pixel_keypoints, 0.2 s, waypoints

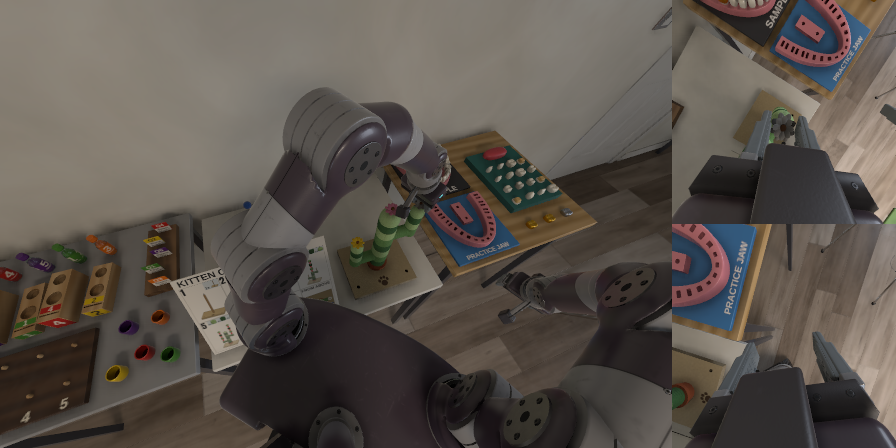R 492 185 683, 31 24 92, 71 58 -39, 78. L 234 -59 684, 29 30 91, 66 63 -42, 36. Base. Head 25 57. Camera 892, 0 -55 -84

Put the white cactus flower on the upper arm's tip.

R697601500 L585440508591476510578460504 B500500500
